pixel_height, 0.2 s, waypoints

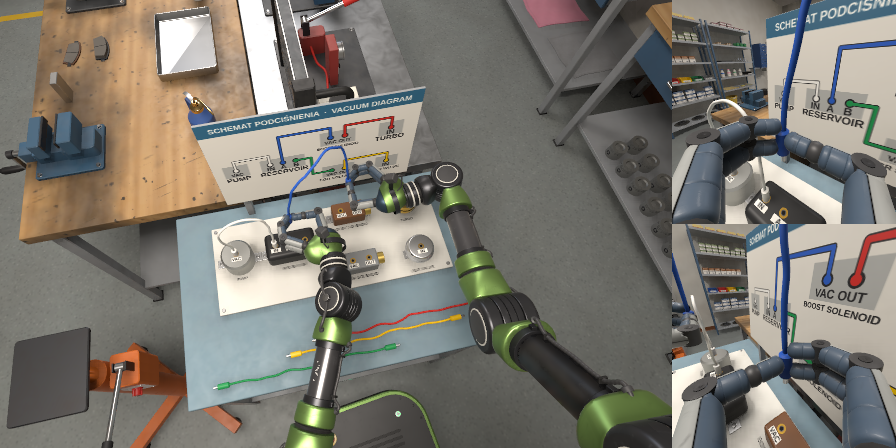R 28 852 494, -92 10 39, 38 -10 92, 3, tips 0 -9 126, 12 12 131, -12 12 131. L -106 834 392, -73 4 68, 68 12 72, 3, tips 0 9 126, 12 -11 131, -12 -12 130. Base. Camera 1075, 0 91 41, 100 0 0

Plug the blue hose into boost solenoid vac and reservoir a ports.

R345185196500500500497t500518486i500481487m500480488 L288220214500500500497t500487492i500515490m500514491 B500500500
